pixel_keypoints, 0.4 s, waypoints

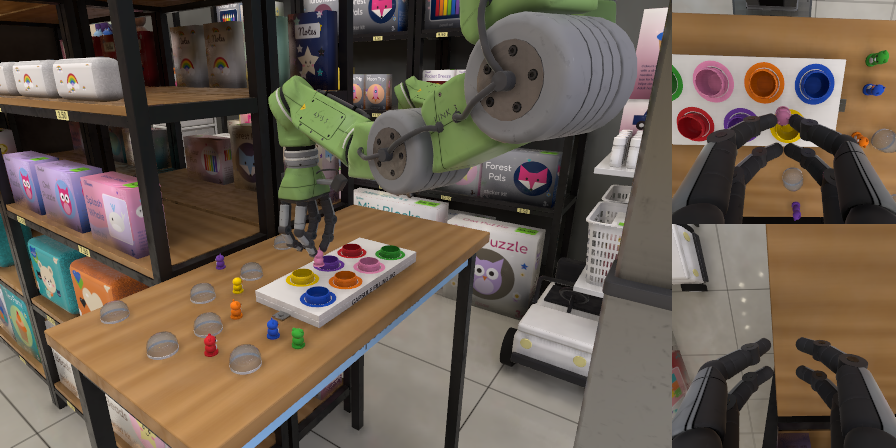R 198 -94 1238, 2 94 33, -61 27 -74, 27, tips 18 -22 147, 18 21 147, -18 22 147, -18 -22 147. L -48 40 829, 7 96 28, -61 26 -75, 12, tips 18 12 147, 18 -15 147, -18 -8 144, -18 8 144. Base. Camera 403, -2 -94 -33

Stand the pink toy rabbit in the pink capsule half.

R572383499573446497567451502t500501499i500500500m500499500r500500500 L507429560509521563516517551t500494498i500508497m500500500r500500500 B500500500
